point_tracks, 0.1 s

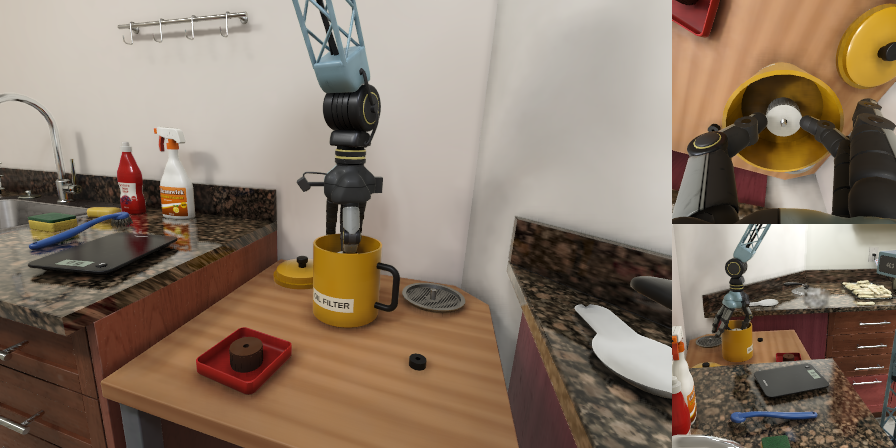R 24 53 698, -2 96 29, -6 -29 96, 44, tips 0 -35 176, 30 103 174, 0 32 178, -30 95 175. Camera 368, 3 -97 -25
0: (348.2, 191.4, 0.664)
1: (347.9, 254.0, 0.668)
2: (344.9, 243.0, 0.729)
3: (0.000, -0.035, 0.176)
4: (0.030, 0.103, 0.174)
5: (0.000, 0.032, 0.178)
6: (-0.030, 0.095, 0.175)

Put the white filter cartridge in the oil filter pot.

0: (348.2, 191.7, 0.664)
1: (347.5, 253.0, 0.675)
2: (345.2, 244.4, 0.722)
3: (0.000, -0.028, 0.174)
4: (0.030, 0.107, 0.171)
5: (0.000, 0.023, 0.175)
